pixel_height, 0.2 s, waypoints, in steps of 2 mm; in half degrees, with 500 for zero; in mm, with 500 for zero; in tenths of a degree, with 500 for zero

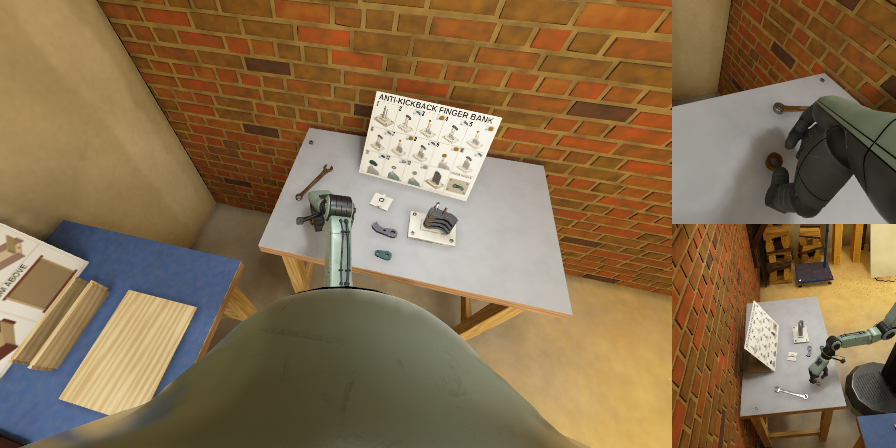R -72 841 550, -14 99 -1, -21 -2 98, 18, tips 23 31 129, 23 82 130, 8 52 89, -14 48 79. Base. Camera 1709, 0 85 53, 100 0 0

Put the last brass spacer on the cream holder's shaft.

R313218430500500500499t500500499m500500500 B500500500
